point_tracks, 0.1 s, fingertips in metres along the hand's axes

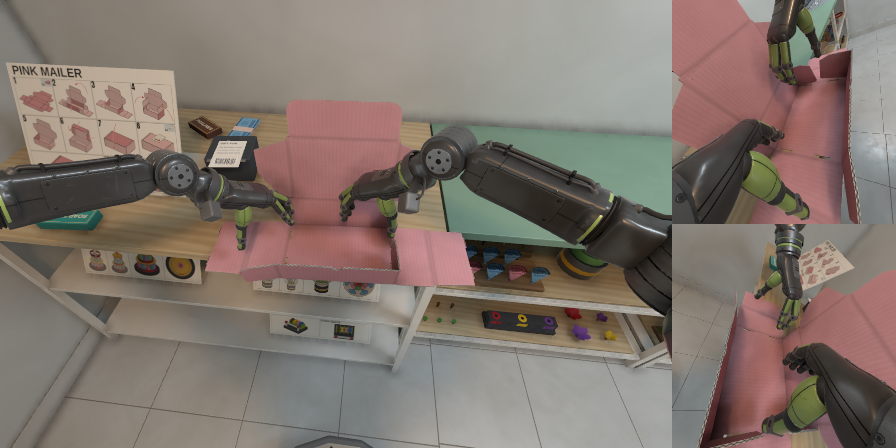R 63 -2 625, -1 67 74, -87 -37 32, 83, tips 15 -2 124, 21 96 125, 4 96 125, -12 97 122, -28 97 106. L -145 15 658, 10 71 70, -81 47 -35, 96, tips 15 12 123, 21 -102 126, 4 -106 125, -12 -107 122, -28 -104 102. Base. Head 7 48. Camera 571, 0 -67 -75
0: (372.5, 175.0, 0.536)
1: (391.0, 231.8, 0.609)
2: (343.9, 212.9, 0.642)
3 thumb: (0.015, -0.002, 0.124)
4 index: (0.021, 0.096, 0.125)
5 middle: (0.004, 0.096, 0.125)
6 ring: (-0.012, 0.097, 0.122)
7 little: (-0.028, 0.097, 0.106)
10: (248.9, 184.9, 0.574)
11: (240.5, 243.9, 0.638)
12: (289.6, 217.3, 0.679)
13 thumb: (0.015, 0.012, 0.123)
14 index: (0.021, -0.102, 0.126)
15 middle: (0.004, -0.106, 0.125)
16 ring: (-0.012, -0.107, 0.122)
17 little: (-0.028, -0.104, 0.102)
base: (0.000, 0.000, 0.000)
head: (0.120, 0.840)

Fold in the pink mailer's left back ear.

0: (364.2, 186.8, 0.558)
1: (384.2, 237.9, 0.635)
2: (336.4, 224.0, 0.659)
3 thumb: (0.015, -0.003, 0.124)
10: (224.5, 180.3, 0.577)
11: (223.8, 242.9, 0.634)
12: (269.9, 211.5, 0.683)
14 index: (0.021, -0.106, 0.124)
